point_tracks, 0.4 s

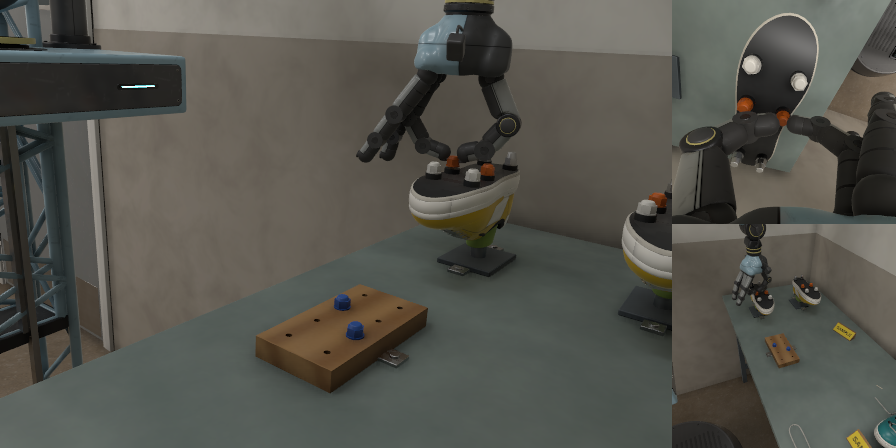R 152 -86 738, -5 95 30, -93 -15 33, 7, tips 0 -17 158, 30 109 170, 0 13 160, -30 95 176. Camera 1083, 6 -95 -30
0: (461.8, 61.6, 0.702)
1: (461.9, 158.3, 0.733)
2: (441.0, 156.0, 0.742)
3: (0.000, -0.017, 0.158)
4: (0.030, 0.109, 0.170)
5: (0.000, 0.013, 0.160)
6: (-0.030, 0.095, 0.176)

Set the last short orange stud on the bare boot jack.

0: (462.9, 60.6, 0.701)
1: (459.3, 157.0, 0.734)
2: (443.9, 155.3, 0.740)
3: (0.000, -0.017, 0.157)
4: (0.030, 0.108, 0.170)
5: (0.000, 0.012, 0.160)
